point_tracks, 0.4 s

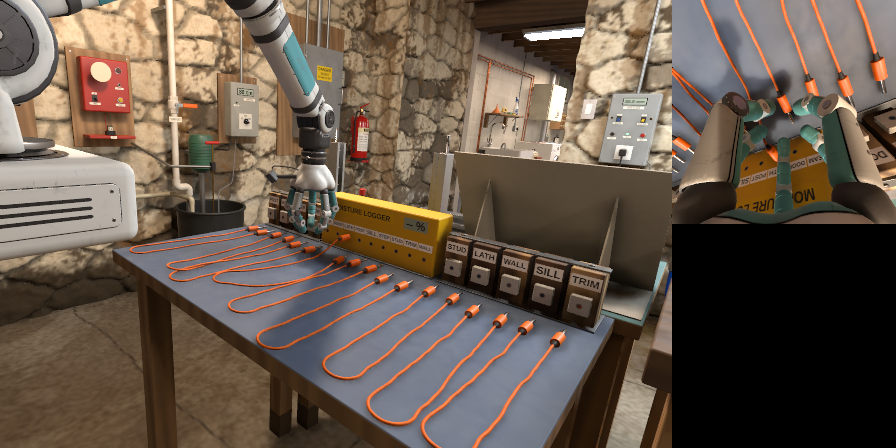R -61 2 975, -6 97 25, 56 -17 81, 44, tips 0 -30 147, 29 -9 147, 18 24 146, -18 24 147, -29 -9 147. Base. Camera 1074, 6 -97 -24
0: (312.0, 174.7, 0.945)
1: (301.6, 226.3, 0.949)
2: (317.7, 221.7, 1.001)
3: (0.000, -0.030, 0.147)
4: (0.029, -0.009, 0.147)
5: (0.018, 0.024, 0.146)
6: (-0.018, 0.024, 0.147)
7: (-0.029, -0.009, 0.147)
base: (0.000, 0.000, 0.000)

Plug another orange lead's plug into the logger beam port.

0: (303.9, 193.2, 0.939)
1: (293.2, 245.0, 0.942)
2: (310.3, 239.6, 0.993)
3: (0.000, -0.031, 0.147)
5: (0.018, 0.025, 0.147)
7: (-0.029, -0.010, 0.147)
